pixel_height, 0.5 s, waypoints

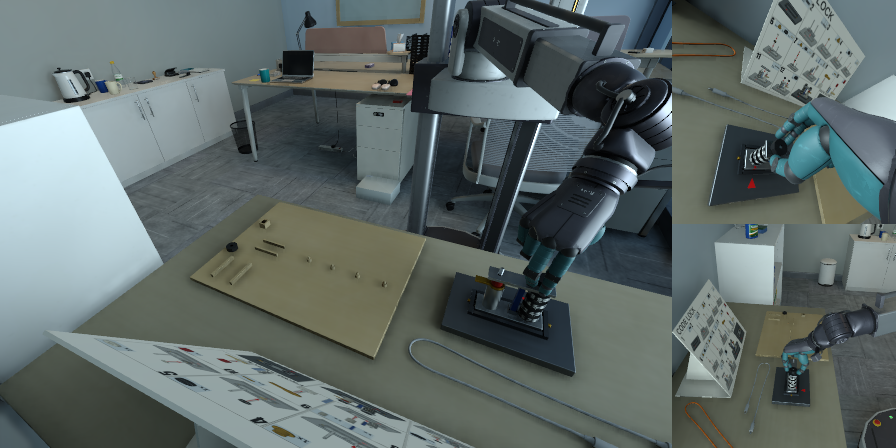R 279 331 301, -5 100 1, -81 -4 -58, 25, tips 14 27 122, 24 67 123, 6 66 122, -7 28 66, -17 30 57. Base. Camera 443, -3 59 81, 100 6 0

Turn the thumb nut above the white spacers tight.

R545276112499384500503t500499500i500502500m501502501r499503510l499501512 B500500500
